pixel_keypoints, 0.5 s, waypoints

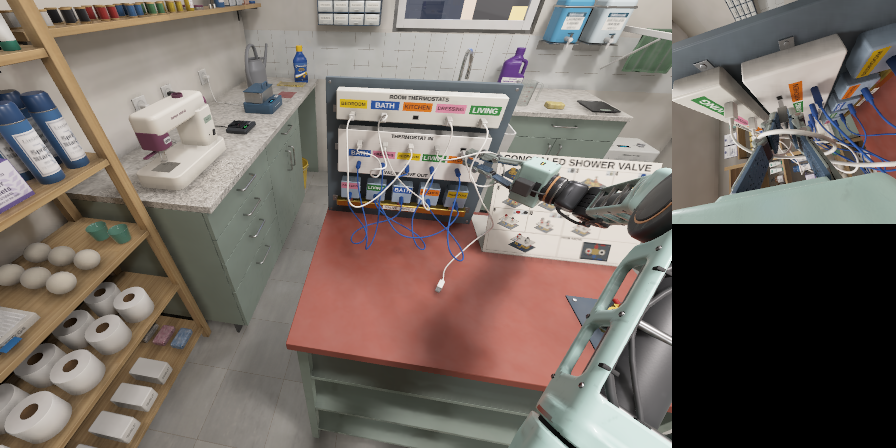R 363 -172 750, -63 -49 60, 0 77 64, 16. Base. Camera 636, 0 -77 -64

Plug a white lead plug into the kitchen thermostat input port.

R679423516635392522633403508 B500500500
